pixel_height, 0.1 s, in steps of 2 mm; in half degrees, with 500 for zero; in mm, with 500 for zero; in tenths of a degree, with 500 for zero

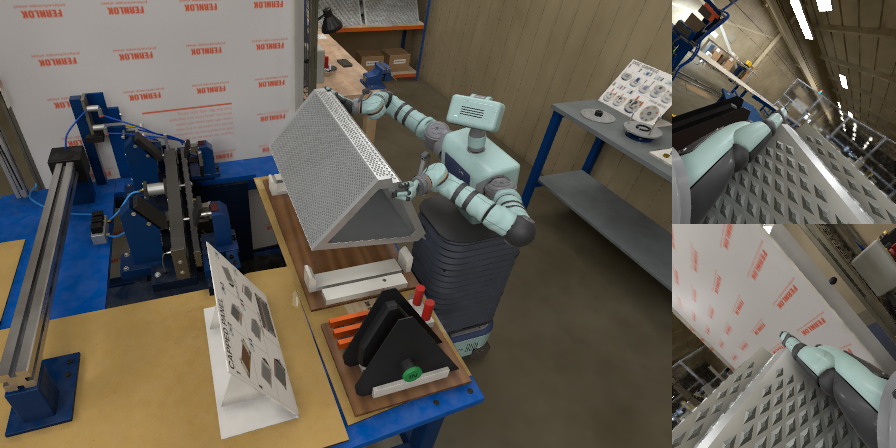R -9 716 1651, -83 -1 -56, -56 0 83, 0, tips 55 80 66, 19 42 60, 4 39 46. L 178 719 1073, -100 -1 -3, -3 0 100, 0, tips 56 -80 66, 19 -42 58, 4 -38 46. Base. Camera 1984, 3 62 78, 100 -5 0

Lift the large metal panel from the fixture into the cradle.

R325110621504502491500t498501501i500499496m500503498 L386197619503498490500t498500501i500500496m500497498 B500500500
